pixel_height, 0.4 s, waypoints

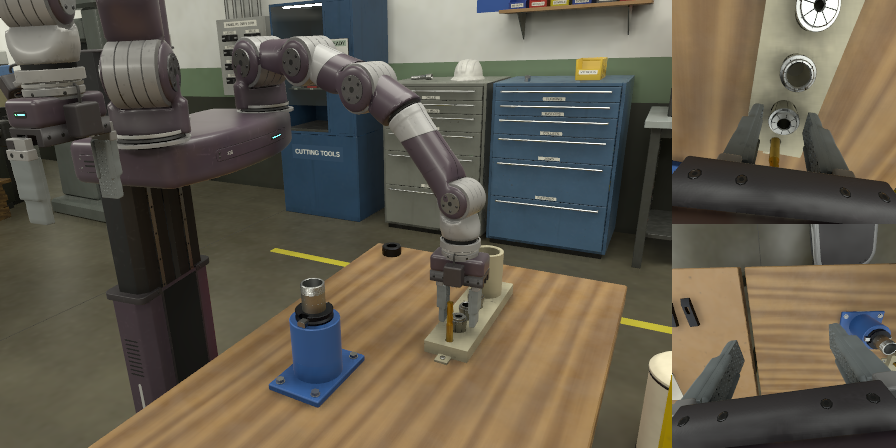R -316 164 608, 0 100 1, 39 -1 92, 94. L 203 486 866, 1 100 -1, 88 -1 -48, 45. Base. Camera 538, -2 32 95, 100 5 0

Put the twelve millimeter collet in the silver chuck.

R077199374 L458313055500500500455
